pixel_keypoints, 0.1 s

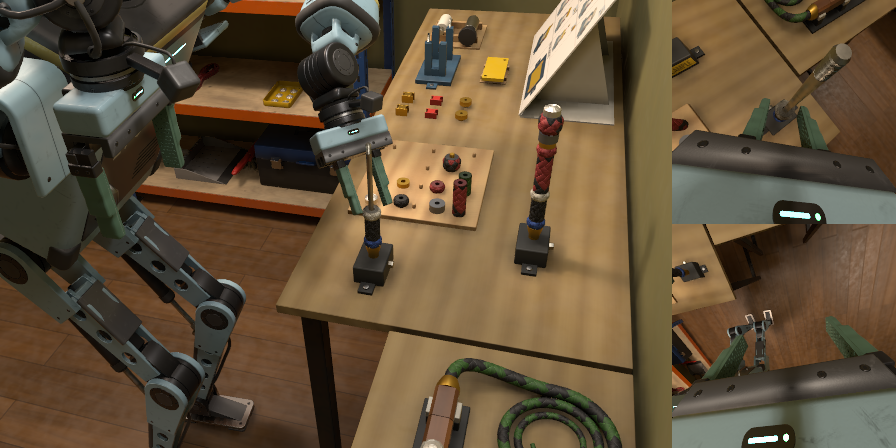R -191 -35 667, 7 78 62, -29 61 -74, 110. L 53 -33 1016, 31 95 0, -91 30 -28, 39. Base. Camera 741, -7 -78 -62

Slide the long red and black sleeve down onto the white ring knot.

R275280500 L517326512
